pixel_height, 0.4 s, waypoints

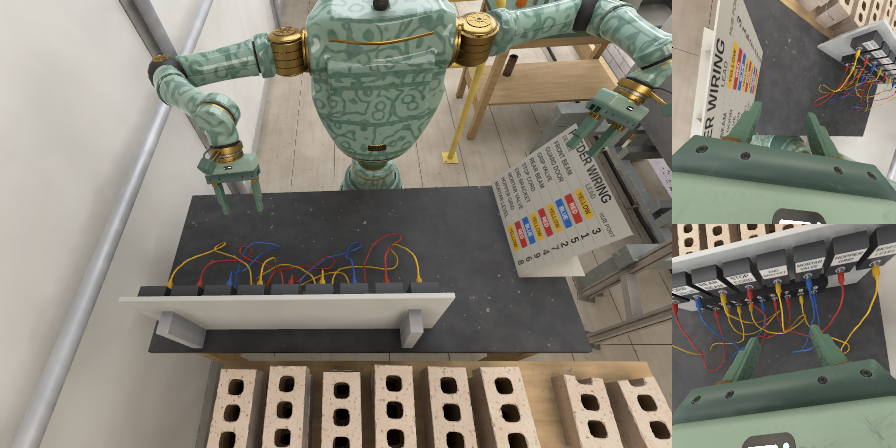R -266 627 425, 4 87 -50, -100 1 -6, 70. L 548 619 552, -42 83 -37, -89 -45 1, 60. Base. Camera 969, -6 86 51, 100 7 0

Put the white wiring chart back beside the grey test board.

R242206342500500500500 L621143335479486506500 B500500500
